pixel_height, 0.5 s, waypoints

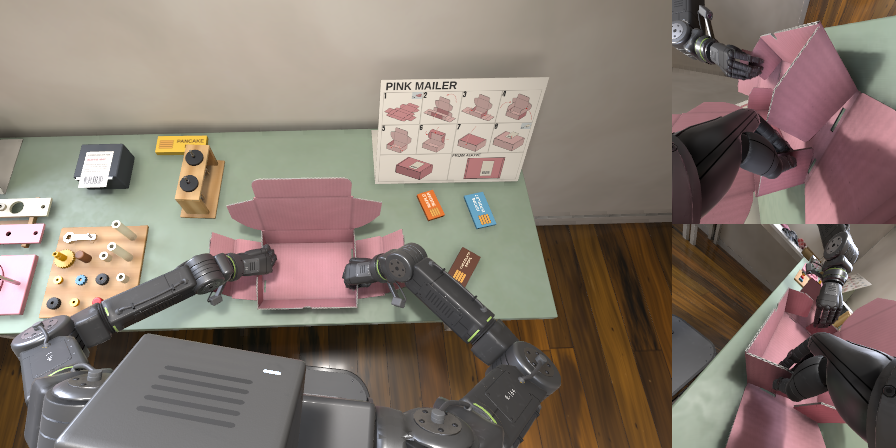R 50 979 249, -1 100 -1, -100 0 10, 0, tips 12 33 104, 18 42 104, 1 44 105, -10 45 103, -23 41 91. L -183 993 320, 3 84 55, -100 2 4, 0, tips 12 -31 104, 16 -41 105, 3 -41 104, -10 -40 102, -23 -40 91. Base. Camera 1042, 0 92 39, 100 0 0

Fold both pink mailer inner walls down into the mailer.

R354285034501507500500t507535477i498484491m503490494r501494497l500500500 L264260044533507497500t504480492i500511496m502504498r501502499l500500500 B500500500
